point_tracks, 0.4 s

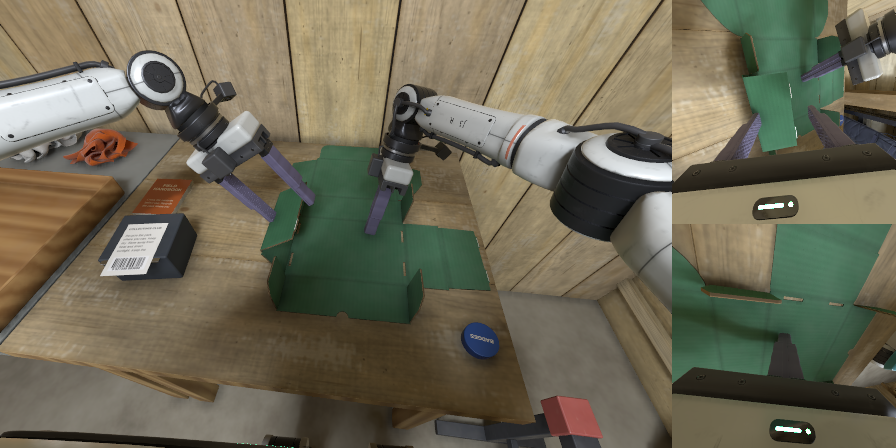R 77 8 607, -23 82 52, -5 53 -85, 0. L -89 -34 509, 56 58 59, 82 -30 -49, 88. Base. Camera 483, 0 -65 -76
0: (387.7, 177.6, 0.544)
1: (369.7, 224.4, 0.615)
2: (370.2, 229.2, 0.599)
10: (237.1, 158.1, 0.438)
11: (309.4, 194.6, 0.482)
12: (266.6, 213.7, 0.535)
base: (0.000, 0.000, 0.000)

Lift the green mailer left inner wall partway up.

0: (385.8, 183.5, 0.555)
1: (368.0, 228.8, 0.626)
2: (368.5, 233.7, 0.609)
10: (247.6, 158.9, 0.439)
11: (319.7, 194.7, 0.482)
12: (275.2, 214.8, 0.536)
